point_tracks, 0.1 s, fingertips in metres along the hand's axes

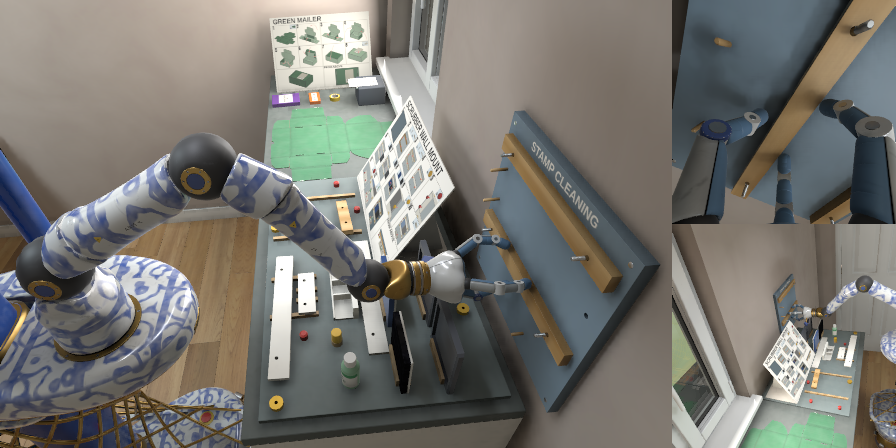R 305 89 748, 100 -3 9, 4 -74 -67, 72, tips 0 -29 149, 45 26 147, -44 26 146. Base. Camera 801, -4 -74 -67
0: (440.7, 276.1, 0.737)
1: (498.7, 289.5, 0.778)
2: (514.7, 255.0, 0.717)
3 thumb: (0.000, -0.029, 0.149)
4 index: (0.045, 0.026, 0.147)
5 middle: (-0.044, 0.026, 0.146)
base: (0.000, 0.000, 0.000)

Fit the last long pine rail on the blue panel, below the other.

0: (432.3, 272.9, 0.732)
1: (487.5, 290.8, 0.780)
2: (507.3, 254.2, 0.716)
5 middle: (-0.052, 0.027, 0.146)
